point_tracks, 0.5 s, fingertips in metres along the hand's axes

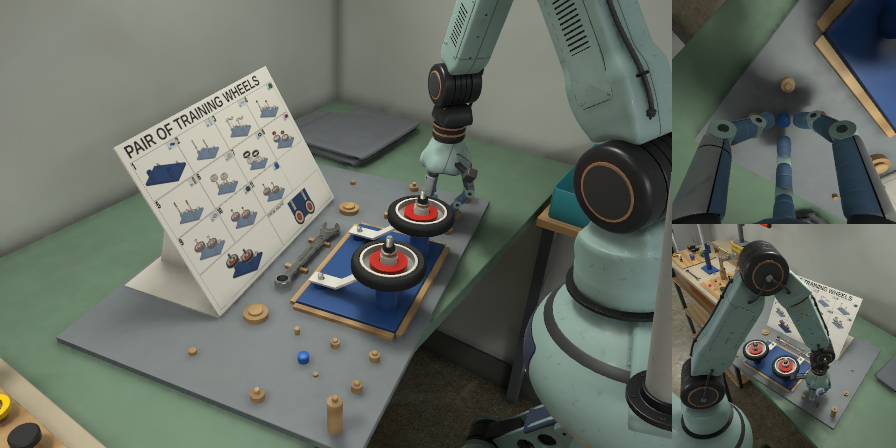R 205 -33 1186, -1 85 53, -98 -11 17, 26, tips 0 -21 146, 18 10 146, -18 10 147. Base. Camera 644, 0 -85 -53
0: (445.7, 150.8, 1.122)
1: (451.1, 207.7, 1.182)
2: (427.7, 205.2, 1.190)
3 thumb: (0.000, -0.021, 0.146)
4 index: (0.018, 0.010, 0.146)
5 middle: (-0.018, 0.010, 0.147)
base: (0.000, 0.000, 0.000)

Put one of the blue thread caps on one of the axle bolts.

0: (445.1, 158.3, 1.131)
1: (449.8, 214.3, 1.191)
2: (427.6, 211.8, 1.198)
3 thumb: (0.000, -0.018, 0.146)
4 index: (0.016, 0.009, 0.146)
5 middle: (-0.016, 0.009, 0.147)
